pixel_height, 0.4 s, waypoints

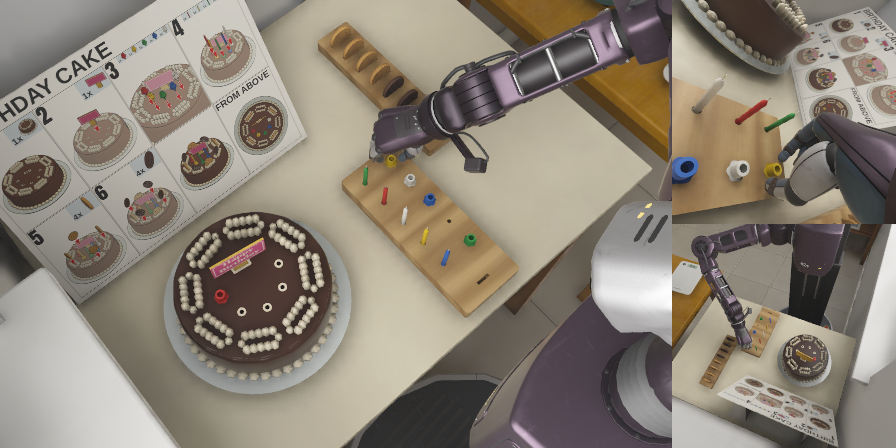R 76 951 519, -5 99 15, -100 -3 -8, 11, tips 12 23 104, 13 56 105, 6 37 62, -8 34 56, -18 33 50. Base. Camera 991, -1 92 40, 100 1 0

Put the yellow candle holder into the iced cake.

R391158037500500500496t500504500i500496500m500500500r500500499l501500499 B500500500
